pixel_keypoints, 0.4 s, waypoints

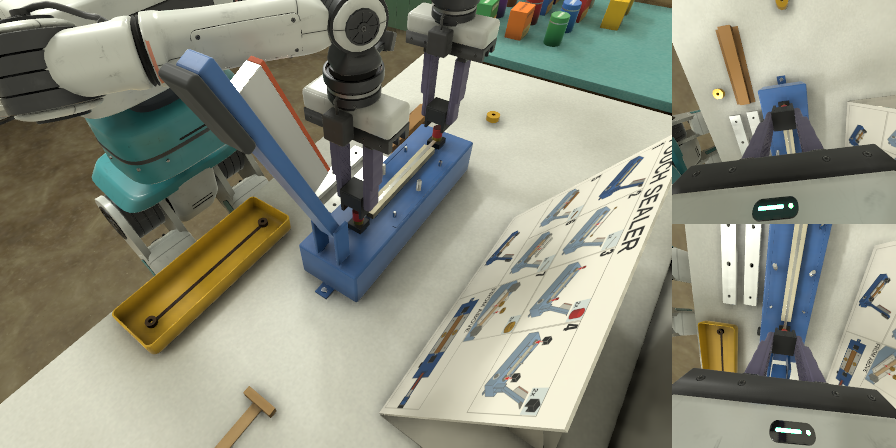R 32 -44 626, 6 66 75, 79 43 -44, 37. L 183 -199 749, 7 66 75, 79 43 -44, 37. Camera 1385, -6 -66 -75

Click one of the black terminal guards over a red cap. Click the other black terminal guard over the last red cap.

R519378538515469519526476545 L609257530613357530589344523
